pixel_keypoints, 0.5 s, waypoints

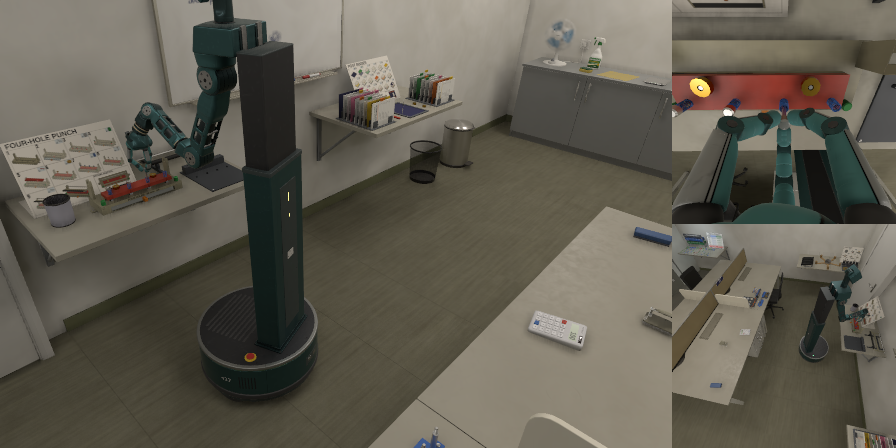R -786 -231 1951, -1 85 52, 96 -14 24, 10, tips 0 -13 151, 12 7 152, -12 7 152. Base. Camera 950, 2 -86 -52

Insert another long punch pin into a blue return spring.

R304379504308420504312419503t500511494i484490490m516490490 B500500500
